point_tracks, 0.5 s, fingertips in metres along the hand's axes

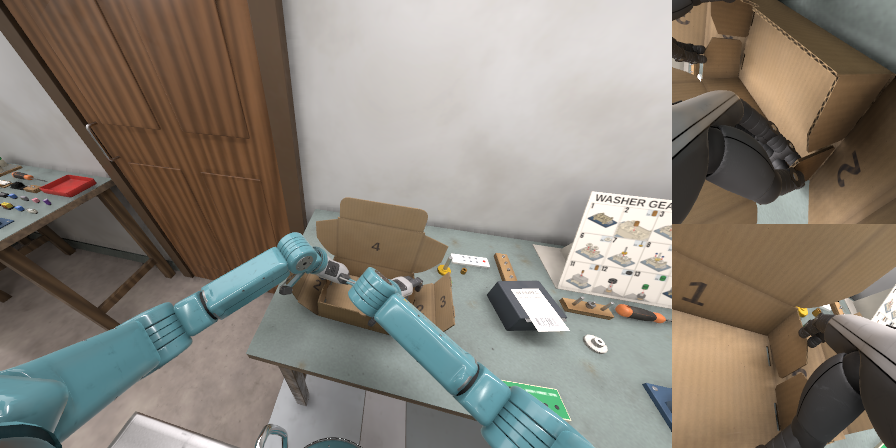R 152 217 611, 6 75 66, 79 -44 42, 96, tips 15 -34 108, 21 129 107, 3 130 109. L -17 150 689, -14 22 97, -95 -30 -7, 1, tips 14 -36 124, 21 -51 125, 5 -52 125. Base. Head 13 42. Camera 632, 0 -74 -67
0: (397.7, 278.2, 0.532)
1: (376.7, 318.4, 0.587)
2: (406.7, 292.4, 0.636)
3 thumb: (0.015, -0.034, 0.108)
4 index: (0.021, 0.129, 0.107)
5 middle: (0.003, 0.130, 0.109)
10: (335.2, 272.8, 0.573)
11: (326.1, 272.2, 0.689)
12: (332.7, 274.2, 0.690)
13 thumb: (0.014, -0.036, 0.124)
14 index: (0.021, -0.051, 0.125)
15 middle: (0.005, -0.052, 0.125)
base: (0.000, 0.000, 0.000)
head: (0.230, 0.739)

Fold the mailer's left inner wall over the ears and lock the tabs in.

0: (397.5, 279.1, 0.538)
1: (376.5, 319.1, 0.592)
2: (406.6, 293.8, 0.641)
3 thumb: (0.020, -0.032, 0.111)
4 index: (0.022, 0.125, 0.110)
5 middle: (0.005, 0.126, 0.111)
10: (335.4, 272.9, 0.576)
11: (323.1, 271.6, 0.690)
12: (335.9, 275.4, 0.693)
13 thumb: (0.015, -0.027, 0.124)
14 index: (0.022, -0.064, 0.125)
15 middle: (0.005, -0.064, 0.125)
